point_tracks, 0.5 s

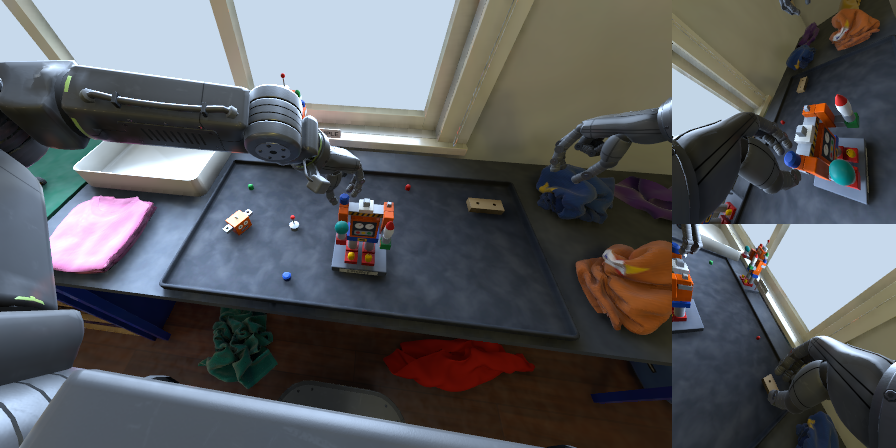R 382 -88 412, 0 62 79, -37 -73 57, 19, tips 13 23 104, 20 55 106, 5 55 105, -8 34 55, -18 33 50. L 14 -55 475, 3 60 80, -79 50 -35, 27, tips 12 -19 104, 20 -59 105, 5 -59 105, -8 -34 54, -18 -33 48. Base. Camera 554, 0 -61 -79
0: (638.1, 95.0, 0.317)
1: (579.7, 177.1, 0.400)
2: (558.0, 162.4, 0.423)
3: (0.013, 0.023, 0.104)
4: (0.020, 0.055, 0.106)
5: (0.005, 0.055, 0.105)
6: (-0.008, 0.034, 0.055)
7: (-0.018, 0.033, 0.050)
10: (342.1, 139.1, 0.380)
11: (332.5, 200.0, 0.467)
12: (352.0, 188.5, 0.484)
13: (0.012, -0.019, 0.104)
14: (0.020, -0.059, 0.105)
15: (0.005, -0.059, 0.105)
16: (-0.008, -0.034, 0.054)
17: (-0.018, -0.033, 0.048)
base: (0.000, 0.000, 0.000)

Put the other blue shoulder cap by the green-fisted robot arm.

0: (638.3, 95.0, 0.317)
1: (579.7, 177.1, 0.400)
2: (558.2, 162.6, 0.423)
3: (0.013, 0.024, 0.104)
7: (-0.018, 0.033, 0.049)
10: (303.9, 140.9, 0.387)
11: (298.7, 200.0, 0.475)
12: (322.6, 191.0, 0.489)
13: (0.012, -0.018, 0.104)
14: (0.020, -0.061, 0.105)
15: (0.005, -0.061, 0.105)
16: (-0.008, -0.034, 0.056)
17: (-0.017, -0.032, 0.051)
